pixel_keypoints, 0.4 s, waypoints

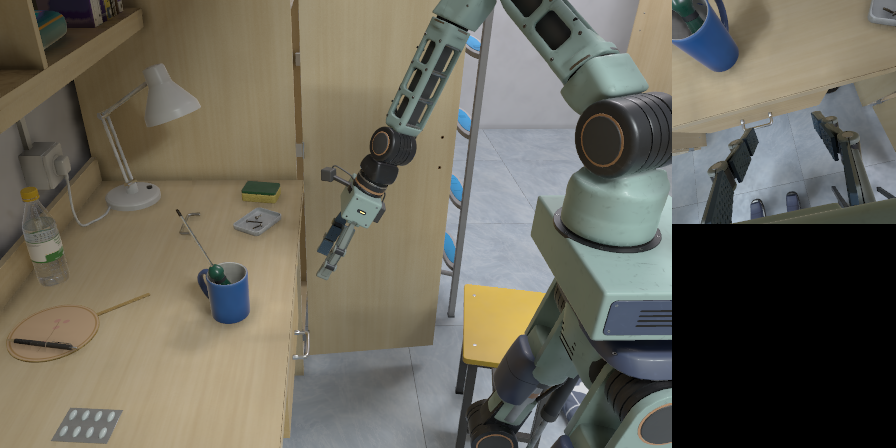R -22 71 1208, -46 77 44, -1 -50 87, 80. Camera 868, 0 -87 -50

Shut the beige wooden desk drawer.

done
